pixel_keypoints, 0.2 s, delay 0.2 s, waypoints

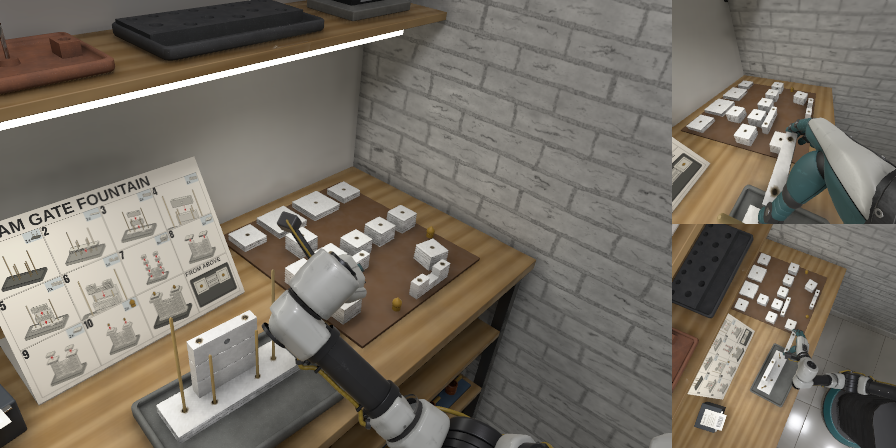R -32 111 922, -44 43 79, 72 -36 60, 96, tips 15 -18 120, 21 111 121, 4 110 123, -12 105 121, -28 102 103. Base. Camera 1575, 6 -83 -56

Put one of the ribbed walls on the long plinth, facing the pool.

R470584393409647402468599408t500502500i499496501m500499500r500500500l500502499 B500500500
